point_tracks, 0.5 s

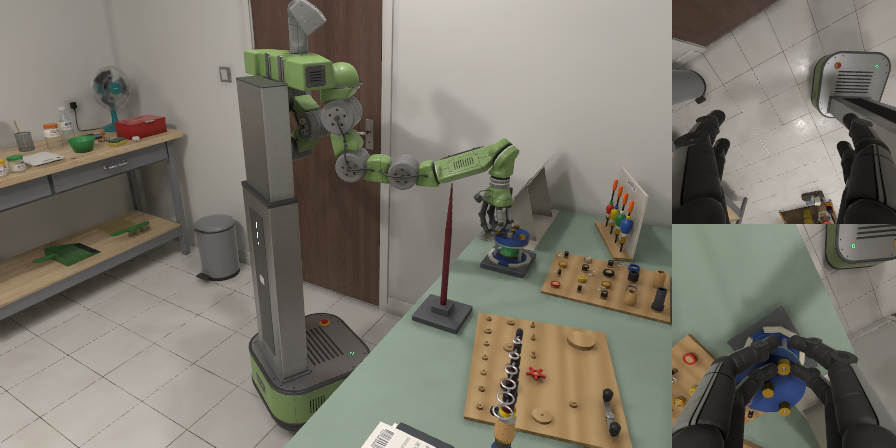R 513 17 1607, 3 91 41, -43 -36 83, 9, tips 18 -12 147, 18 13 147, -18 15 147, -18 -16 148. L -329 -251 2264, 3 91 41, 48 35 -81, 126, tips 18 74 147, 18 -74 147, -18 -74 147, -18 74 147. Base. Camera 820, -3 -91 -41
0: (497.3, 193.6, 1.557)
1: (496.5, 229.8, 1.595)
2: (490.2, 226.5, 1.619)
3: (0.018, -0.012, 0.147)
4: (0.018, 0.013, 0.147)
5: (-0.018, 0.015, 0.147)
6: (-0.018, -0.016, 0.148)
10: (260.7, 142.4, 2.214)
11: (268.9, 172.4, 2.205)
12: (257.4, 164.0, 2.323)
13: (0.018, 0.074, 0.147)
14: (0.018, -0.074, 0.147)
15: (-0.018, -0.074, 0.147)
16: (-0.018, 0.074, 0.147)
base: (0.000, 0.000, 0.000)

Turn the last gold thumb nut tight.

0: (495.9, 192.2, 1.571)
1: (491.9, 228.4, 1.608)
2: (492.2, 224.9, 1.632)
3: (0.018, -0.012, 0.146)
4: (0.018, 0.012, 0.146)
5: (-0.018, 0.010, 0.146)
6: (-0.018, -0.010, 0.146)
